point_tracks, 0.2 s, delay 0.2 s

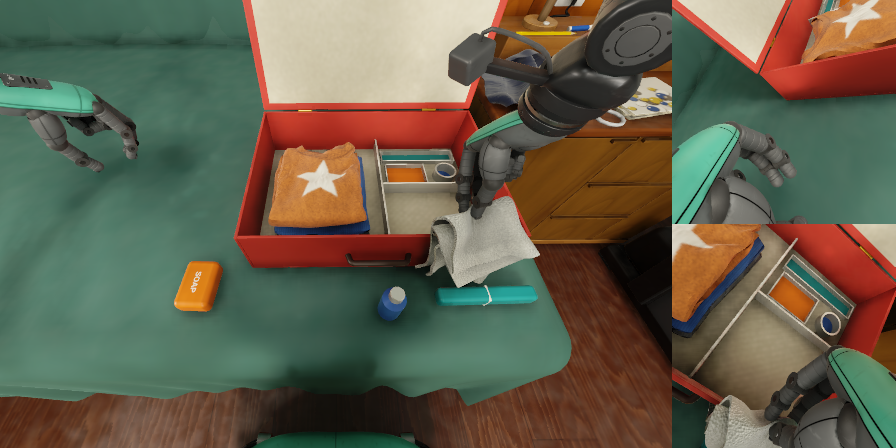R 189 -24 360, 0 86 51, 0 -51 86, 0, tips 13 39 124, 24 51 125, 0 56 125, -10 43 56, -22 42 51. L -359 -108 419, 0 55 83, -73 57 -38, 34, tips 15 -23 125, 24 -71 125, 7 -72 126, -10 -40 66, -22 -39 59. Base. Head 0 27. Camera 435, 0 -56 -83
0: (499.8, 111.4, 0.299)
1: (475.3, 208.8, 0.352)
2: (468.8, 202.3, 0.369)
3: (0.013, 0.039, 0.124)
4: (0.024, 0.051, 0.125)
5: (0.000, 0.056, 0.125)
6: (-0.010, 0.043, 0.056)
7: (-0.022, 0.042, 0.051)
10: (40.4, 79.6, 0.319)
11: (92.3, 163.5, 0.408)
12: (127.6, 147.7, 0.429)
13: (0.015, -0.023, 0.125)
14: (0.024, -0.071, 0.125)
15: (0.007, -0.072, 0.126)
16: (-0.010, -0.040, 0.066)
17: (-0.022, -0.039, 0.059)
base: (0.000, 0.000, 0.000)
head: (-0.001, 0.479)

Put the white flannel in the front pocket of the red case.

0: (493.8, 112.1, 0.309)
1: (470.6, 206.5, 0.362)
2: (464.4, 200.1, 0.379)
3: (0.019, 0.073, 0.106)
4: (0.019, 0.035, 0.117)
5: (0.005, 0.039, 0.116)
10: (40.5, 79.7, 0.319)
11: (92.3, 163.6, 0.408)
12: (127.7, 147.7, 0.429)
16: (-0.010, -0.041, 0.065)
17: (-0.021, -0.039, 0.059)
